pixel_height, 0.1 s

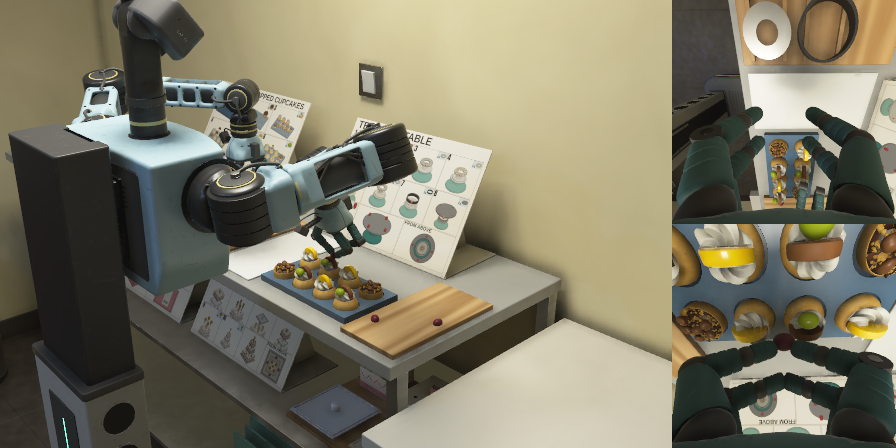R 6 707 1578, 23 96 17, -63 1 78, 10, tips 19 -13 108, 19 13 108, -19 5 108, -19 -5 108. L -210 608 1716, 0 100 0, 76 0 65, 43, tips 19 30 131, 19 -30 131, -19 -30 131, -19 29 131. Base. Camera 774, -1 37 93, 100 1 0

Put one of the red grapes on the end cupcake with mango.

R322245068501497500490t500508495i500488491m500489491r500511491 L246191165500500500499t500500500m500500500r500500500 B500500500
